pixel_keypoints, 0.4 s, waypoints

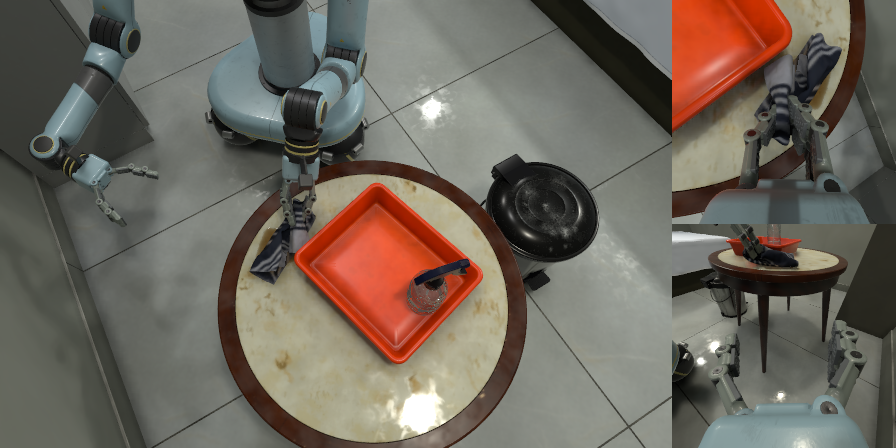R -431 -55 1015, 89 46 -2, -43 81 -40, 104. L -80 -14 940, -10 83 55, -99 -3 -15, 5. Camera 1397, -5 -38 -92

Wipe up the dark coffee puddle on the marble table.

R259424500322429500289495500 L483389511472468510487468510
